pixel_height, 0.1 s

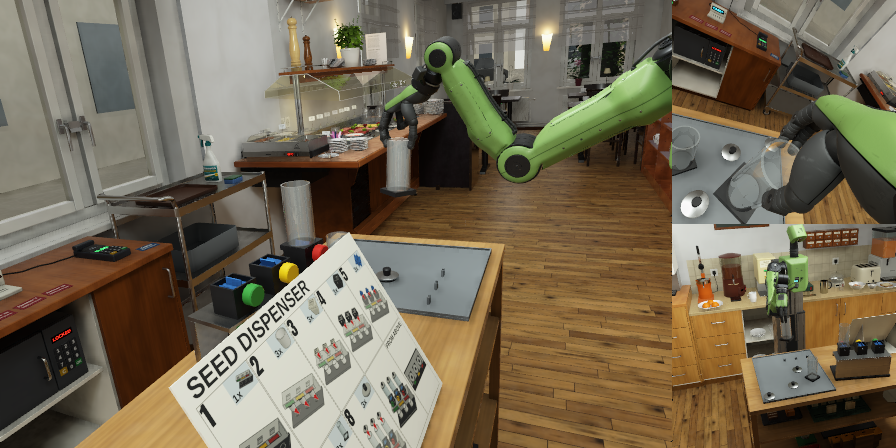R 138 175 1153, -5 100 -1, -70 -3 72, 51, tips 15 13 125, 25 78 125, 6 79 125, -10 43 56. Base. Camera 519, -2 30 95, 100 8 0

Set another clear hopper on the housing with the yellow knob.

R398142343500500500485t502530494i498485497m500485496r500500500 B500500557
